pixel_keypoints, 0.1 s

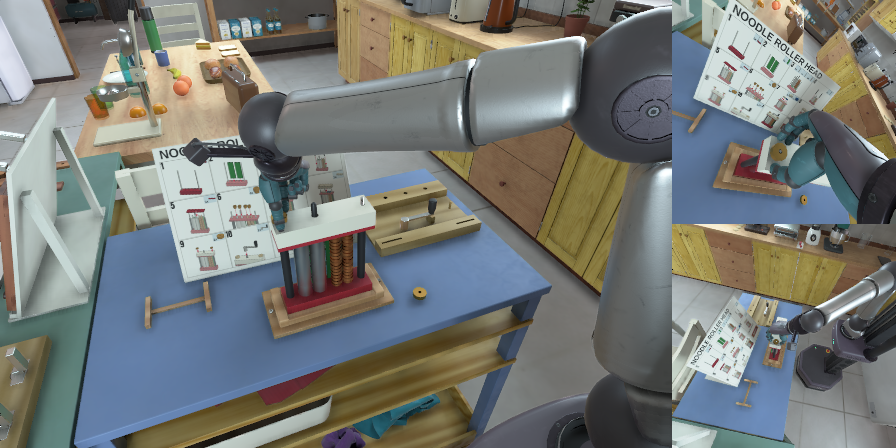R -96 -16 679, 3 80 60, -11 -60 79, 37, tips 15 21 124, 24 72 125, 7 73 125, -10 40 62, -21 39 56. Base. Camera 645, -3 -79 -61

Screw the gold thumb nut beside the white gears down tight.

R434390496451495506436475489t500500500i500500500m500500501r500500501l500499503 B500500500
